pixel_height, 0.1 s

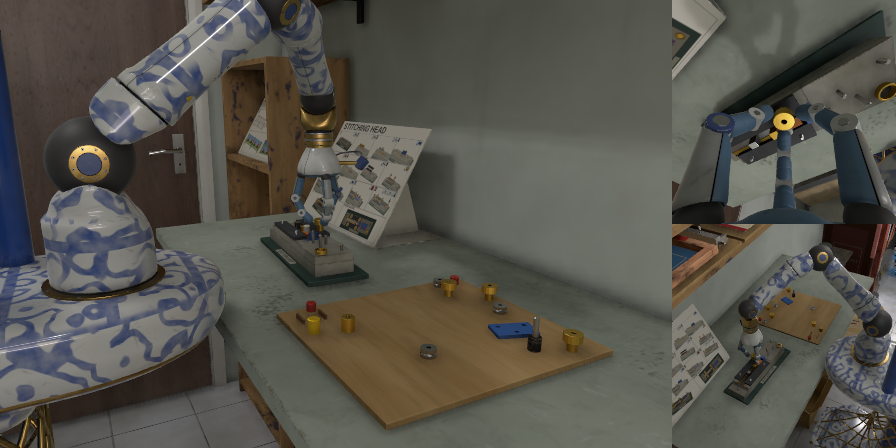R -36 259 1115, 0 100 -1, -63 -1 -78, 30, tips 0 -23 146, 20 12 147, -20 12 146. Base. Camera 351, 0 24 97, 100 1 0

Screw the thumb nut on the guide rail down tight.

R319216092500467500492t500505500i495497499m504497500
